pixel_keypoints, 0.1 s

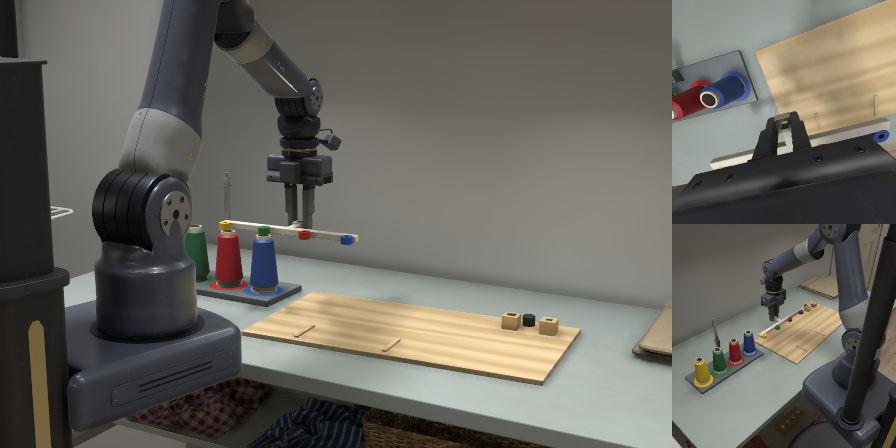R -65 -4 1749, 0 98 21, 89 9 -45, 20. Camera 544, 0 -98 -21

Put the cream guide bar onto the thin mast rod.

R449376520444472517454474522
